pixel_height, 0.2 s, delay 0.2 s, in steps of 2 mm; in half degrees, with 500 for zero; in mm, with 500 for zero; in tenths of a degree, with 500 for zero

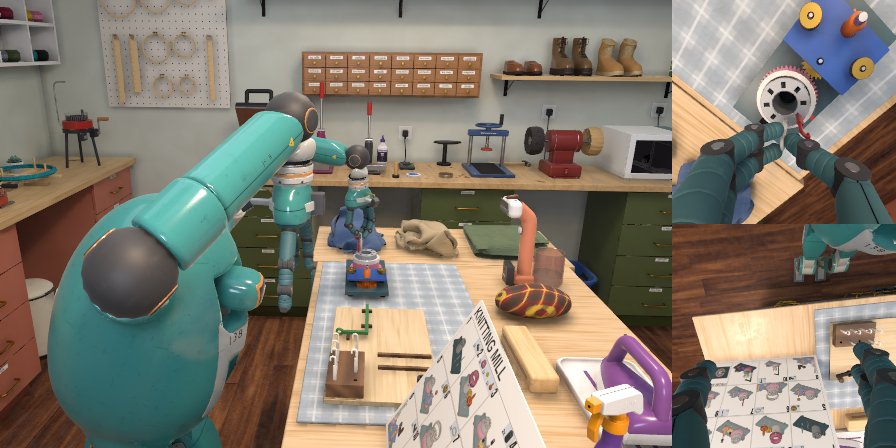R -59 322 741, 0 100 0, 9 0 100, 126, tips 0 -75 146, 12 74 147, -12 74 147. L 77 520 1538, 6 100 7, -81 9 -58, 0, tips 0 9 145, 12 -8 147, -12 -8 146. Base. Camera 1540, 0 30 95, 100 -1 0

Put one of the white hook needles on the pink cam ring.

R293278609 L359225526500496500505t500504500i500497500m500497500 B500500500
